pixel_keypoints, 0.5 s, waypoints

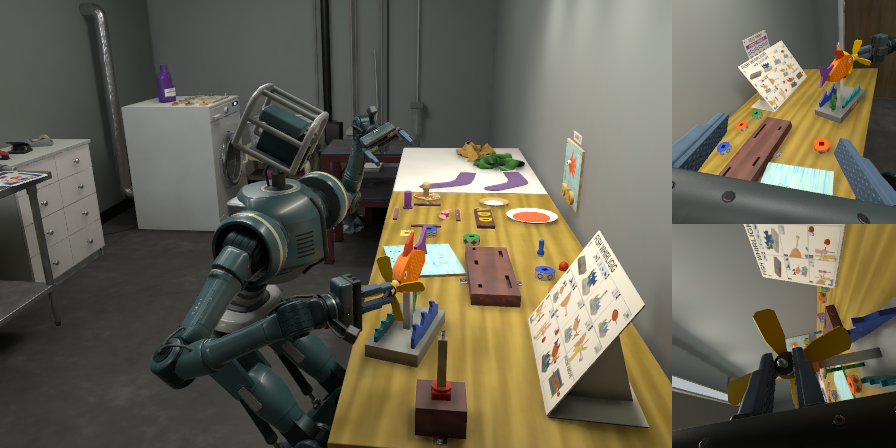R 104 144 1227, 87 -19 45, 4 95 32, 19. L 174 -217 1785, 39 53 -75, -85 51 -8, 110. Base. Camera 709, -3 -95 -32

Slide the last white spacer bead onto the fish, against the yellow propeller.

R499624500549584498549620502 B500500500
